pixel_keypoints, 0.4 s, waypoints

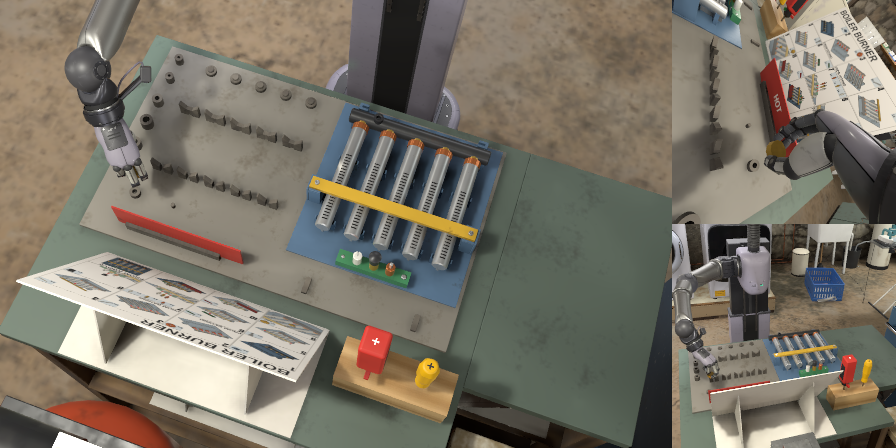R -346 -95 1381, -3 39 92, 37 86 -35, 20, tips 13 23 104, 20 54 105, 5 55 105, -9 35 48. Base. Camera 1344, 3 -39 -92

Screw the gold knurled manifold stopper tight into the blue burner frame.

R339341502344388499356399505t501520493i499491497m500489496r500501499 B500500500
